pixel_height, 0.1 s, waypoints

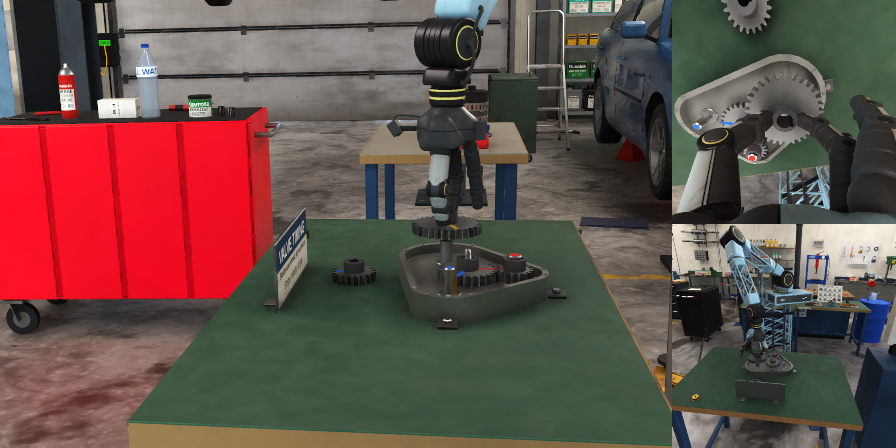R 180 325 1420, 0 100 1, 38 0 92, 28, tips 0 -25 175, 30 95 177, 0 25 178, -30 95 177. Camera 446, -1 24 97, 100 3 0

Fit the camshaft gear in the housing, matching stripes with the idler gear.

R446208120500501499486t500527487i500500500m500455477r500500500
